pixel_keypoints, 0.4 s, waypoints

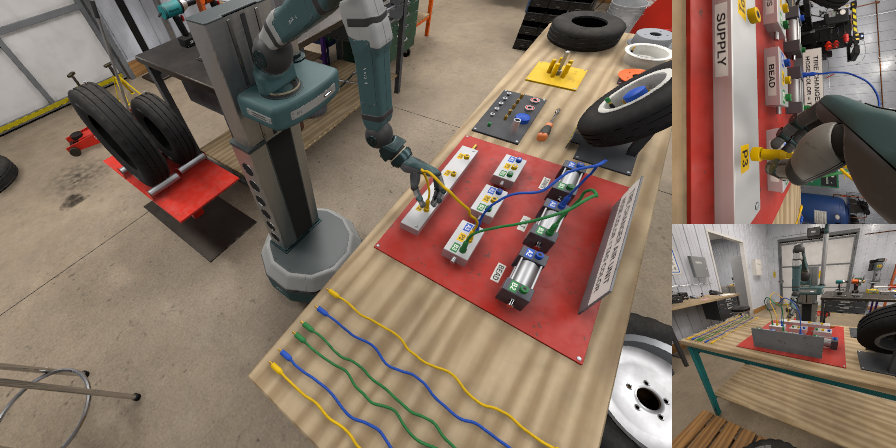R 263 -62 860, 16 96 22, 98 -12 -19, 13, tips 15 33 125, 24 61 125, 6 61 126. Base. Camera 1570, -8 -62 -78

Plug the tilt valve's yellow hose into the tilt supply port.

R582400526586462492594460500t500503500i500497500m500497500 B500500500
